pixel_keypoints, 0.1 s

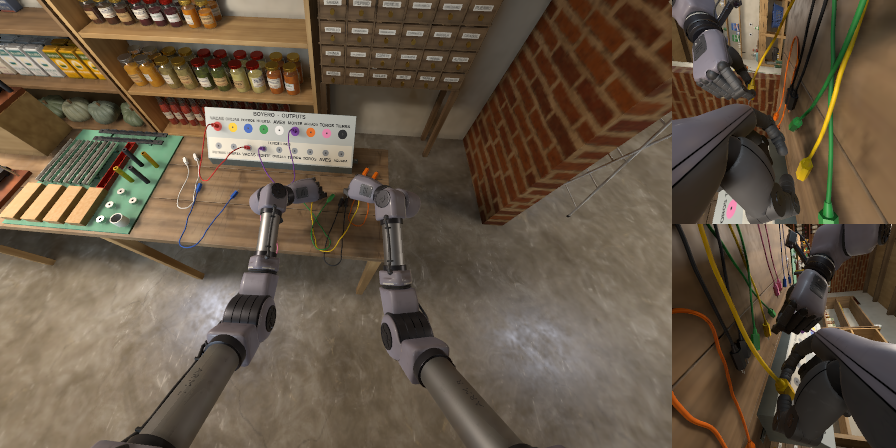R 75 -127 788, -1 -36 93, -99 -15 -7, 2, tips 14 34 108, 22 57 109, 5 45 62, -12 43 56, -28 41 51. L -84 -125 834, 11 -35 93, -99 4 13, 13, tips 15 -27 109, 23 -66 110, 5 -44 74, -11 -40 66, -27 -38 59. Base. Head 0 63. Camera 1538, 0 -45 -89

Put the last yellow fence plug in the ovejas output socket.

R524457500522446499518444500t502508498i500491495m500499501r500500500l500500499 L469461503474450501480449503t500500500i500500500m500501501r500500501l500500500 B500500500
